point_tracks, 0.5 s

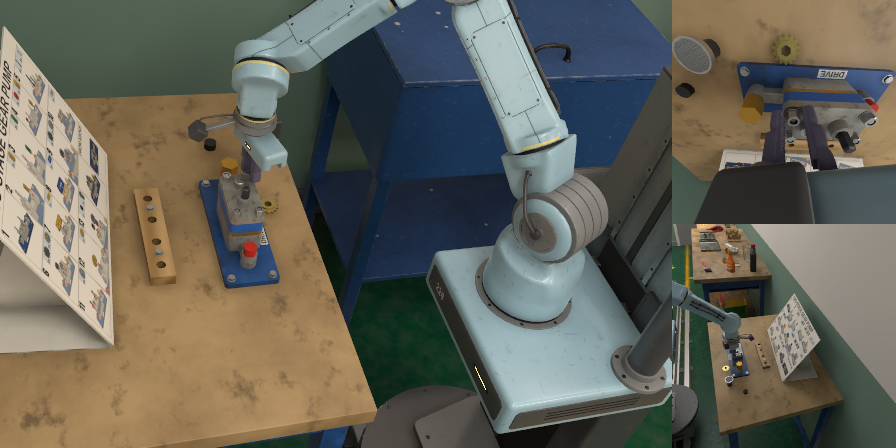R -145 -96 1458, -17 70 69, 53 66 -54, 19. Camera 1071, 17 -70 -69
0: (255.2, 107.6, 1.375)
1: (242.0, 157.7, 1.469)
2: (253.0, 172.3, 1.448)

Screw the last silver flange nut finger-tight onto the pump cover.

0: (249.0, 108.8, 1.370)
1: (230.1, 164.9, 1.450)
2: (253.6, 167.3, 1.456)
